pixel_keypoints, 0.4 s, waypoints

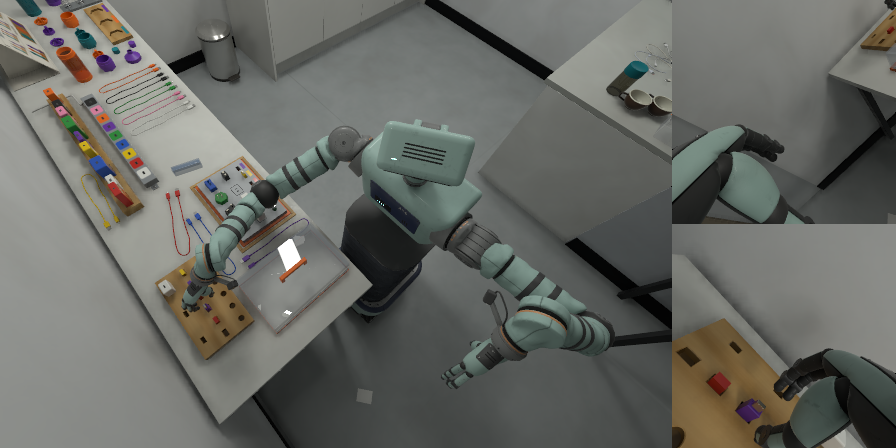R -391 225 903, -5 43 90, -75 58 -32, 36, tips 13 15 104, 20 64 105, 5 64 105. L 271 298 668, -6 44 90, 72 -60 34, 81, tips 13 10 103, 18 -89 104, 3 -90 105. Base. Camera 1019, 6 -44 -90

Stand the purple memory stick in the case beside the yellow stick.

R352605501377608502358630498t500500500m500500500 L650698500 B500500500
